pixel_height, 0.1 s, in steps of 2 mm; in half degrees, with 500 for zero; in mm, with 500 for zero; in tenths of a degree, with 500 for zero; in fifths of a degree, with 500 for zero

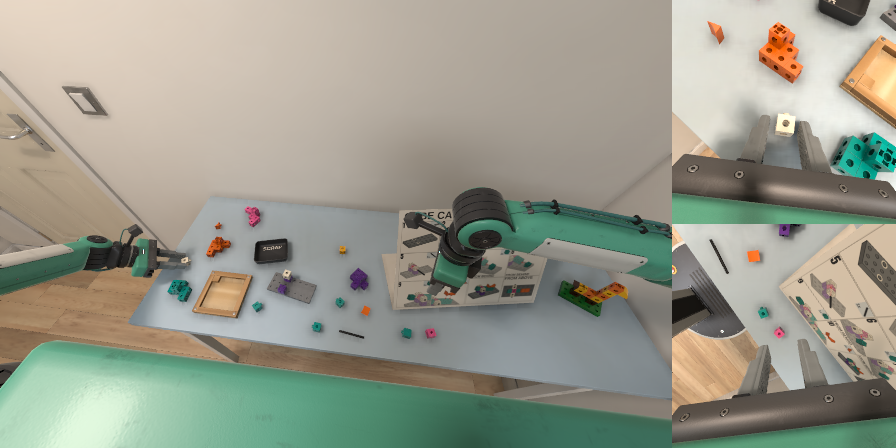R 214 480 238, 0 100 0, 44 0 90, 32. L -503 683 412, 66 69 30, 43 -1 -90, 32. Base. Head 6 50. Camera 1484, 0 77 64, 100 0 0

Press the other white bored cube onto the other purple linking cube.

R434281502500500500500 L181260400500500500500 B500500500
